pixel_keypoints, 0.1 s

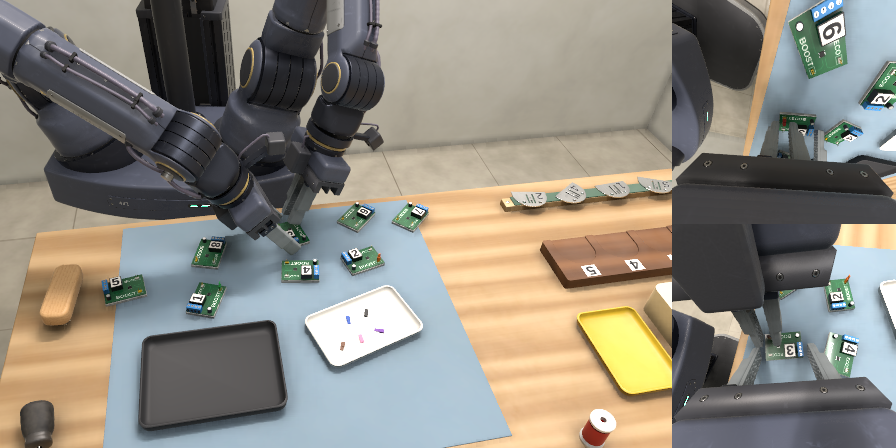R -83 10 912, 47 48 74, 43 62 -66, 66. L -67 -19 926, -40 79 47, 43 61 -66, 13. Camera 636, 4 -74 -67

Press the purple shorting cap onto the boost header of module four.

R399448500435483500456535500 L486383500461491498452470502
